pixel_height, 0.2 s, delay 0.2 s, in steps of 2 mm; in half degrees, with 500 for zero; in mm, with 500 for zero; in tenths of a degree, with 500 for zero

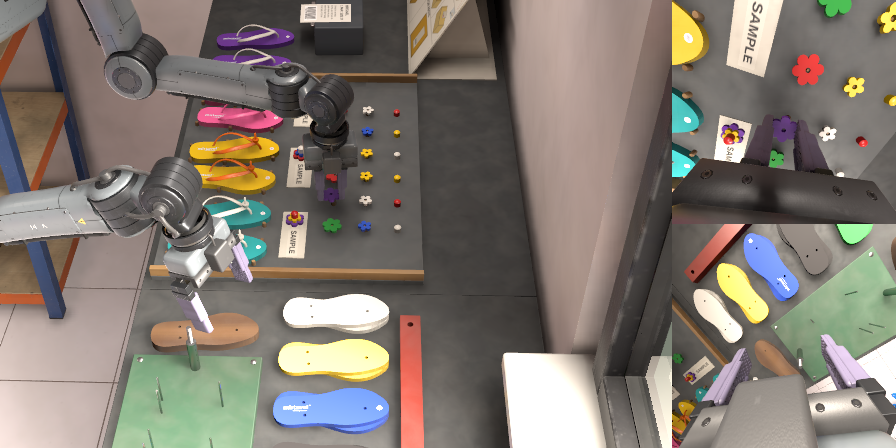R -182 1074 983, 24 97 -5, -49 8 -87, 94. L -28 1232 1394, 0 100 0, 100 0 9, 29. Base. Camera 2080, -1 69 73, 100 1 0

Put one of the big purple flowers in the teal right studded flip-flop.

R221297502 L300191441500506500495 B500500500
